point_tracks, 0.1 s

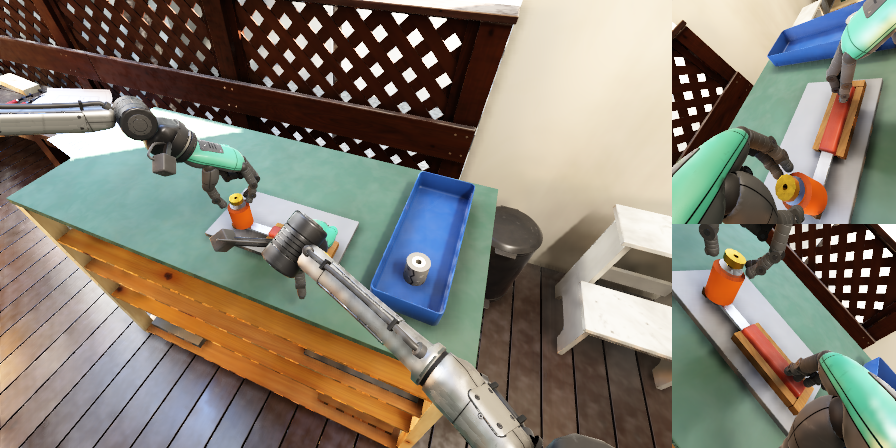R -55 75 603, 0 67 75, 8 -74 66, 96, tips 15 -12 123, 21 106 124, 4 107 125, -13 107 122, -28 104 102. L -202 -51 651, -1 68 73, -89 33 -32, 35, tips 15 -21 124, 24 -72 125, 7 -72 125, -10 -40 66, -21 -39 59. Base. Camera 541, -1 -68 -74
0: (300.0, 219.8, 0.514)
1: (300.9, 290.7, 0.565)
2: (309.6, 239.0, 0.642)
3: (0.015, -0.012, 0.123)
4: (0.021, 0.106, 0.124)
5: (0.004, 0.107, 0.125)
6: (-0.013, 0.107, 0.122)
7: (-0.028, 0.104, 0.102)
10: (219.1, 146.7, 0.563)
11: (220.6, 201.9, 0.642)
12: (247.7, 193.5, 0.660)
13: (0.015, -0.021, 0.124)
14: (0.024, -0.072, 0.125)
15: (0.007, -0.072, 0.125)
16: (-0.010, -0.040, 0.066)
17: (-0.021, -0.039, 0.059)
base: (0.000, 0.000, 0.000)

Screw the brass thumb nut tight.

0: (300.9, 221.2, 0.517)
1: (301.2, 292.3, 0.566)
2: (310.1, 241.1, 0.644)
5: (0.004, 0.101, 0.126)
10: (219.6, 146.2, 0.563)
11: (222.9, 204.2, 0.637)
12: (246.1, 190.9, 0.665)
